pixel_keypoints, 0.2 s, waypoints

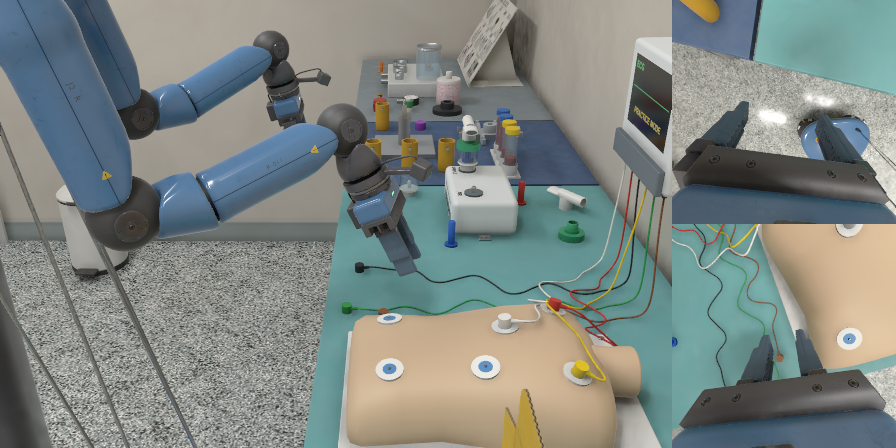R 109 54 1059, 45 84 31, -24 44 -86, 34. L -74 -170 1534, 27 84 47, -2 49 -87, 94. Base. Camera 633, -3 -90 -43

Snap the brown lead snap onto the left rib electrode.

R525474535561558533554583535 L449308500 B500500500
